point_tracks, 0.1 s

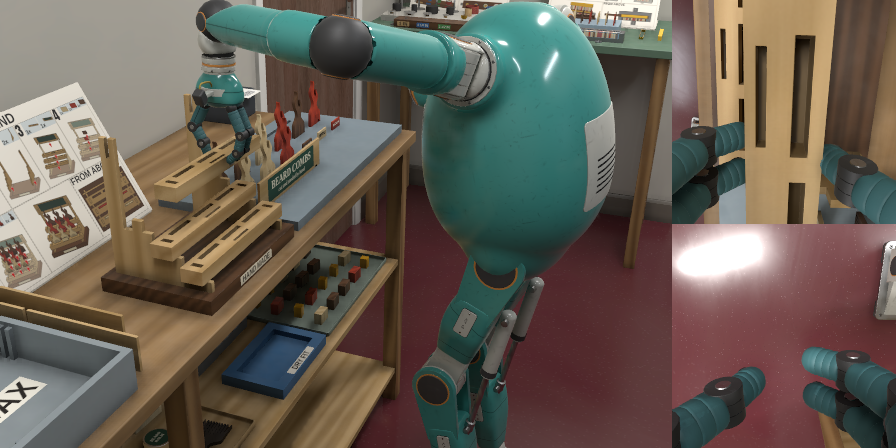R 539 137 2258, 0 89 45, -54 38 -75, 21, tips 0 -20 146, 12 18 146, -12 18 146. L -209 -130 1500, -3 93 37, -92 -17 35, 36, tips 0 27 145, 12 -27 146, -12 -26 146. Base. Camera 1586, -1 -90 -43
0: (537.7, 234.0, 2.204)
1: (535.6, 270.0, 2.273)
2: (530.2, 276.4, 2.242)
3: (0.000, -0.020, 0.146)
4: (0.012, 0.018, 0.146)
5: (-0.012, 0.018, 0.146)
10: (218.3, 85.8, 1.455)
11: (206.2, 149.1, 1.509)
12: (233.2, 153.6, 1.490)
13: (0.000, 0.027, 0.145)
14: (0.012, -0.027, 0.146)
15: (-0.012, -0.026, 0.146)
base: (0.000, 0.000, 0.000)

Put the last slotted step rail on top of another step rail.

0: (537.5, 234.0, 2.205)
1: (535.5, 269.9, 2.274)
2: (530.1, 276.3, 2.243)
10: (194.5, 89.8, 1.455)
11: (186.4, 153.7, 1.506)
12: (206.1, 157.0, 1.492)
13: (0.000, 0.005, 0.136)
14: (0.012, -0.008, 0.141)
15: (-0.012, -0.008, 0.141)
